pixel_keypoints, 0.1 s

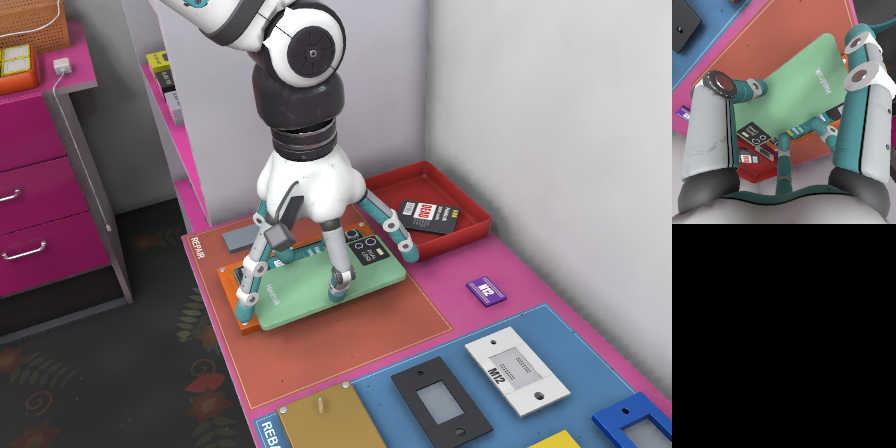R -17 44 642, 7 78 62, -39 -55 74, 71, tips 0 -44 145, 94 -30 143, 25 35 146, -25 35 146, -93 -30 143. Base. Camera 491, -7 -78 -62

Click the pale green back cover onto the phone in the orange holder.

R461403542486567548462510528t500507498i500500500m500495499r500494499l500500500
